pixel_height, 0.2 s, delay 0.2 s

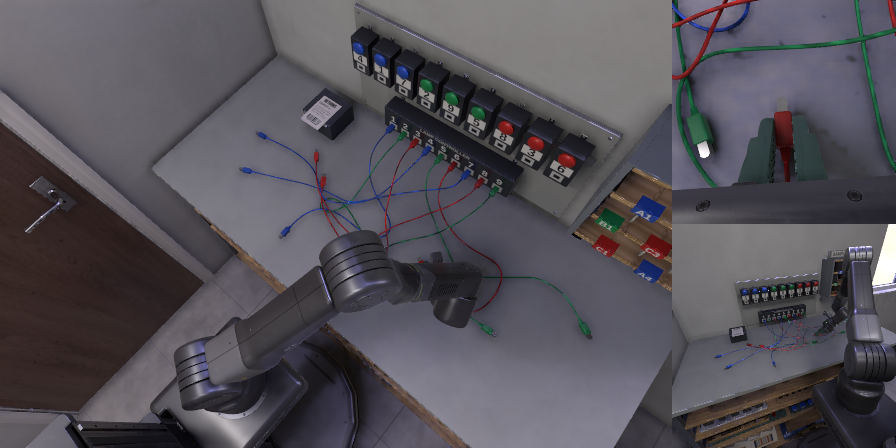R 103 1112 392, -19 71 67, 96 -2 29, 13. Base. Camera 1145, -11 90 43, 99 12 0

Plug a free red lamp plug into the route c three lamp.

R435255107490514460487 B500500500
